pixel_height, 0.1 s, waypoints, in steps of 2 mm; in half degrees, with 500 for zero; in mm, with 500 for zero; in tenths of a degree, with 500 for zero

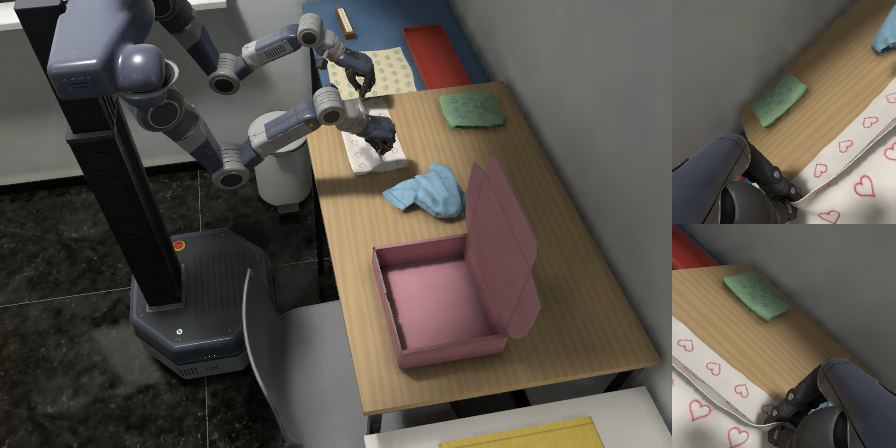R 103 1074 1127, 14 99 4, 95 -14 28, 0, tips 16 42 124, 25 48 125, 6 47 126, -10 43 56, -22 42 51. L 62 1074 1363, 15 99 -1, -99 15 3, 0, tips 14 -44 124, 24 -47 125, 7 -51 126, -10 -43 56, -22 -42 51. Base. Camera 1996, -1 78 63, 100 1 0

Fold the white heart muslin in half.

R388152451495502519500t505540476i492480489m496479485r500500500l501499501 L370095450501496520500t508460475i492520489m497522485r500500500l501501501 B500500500
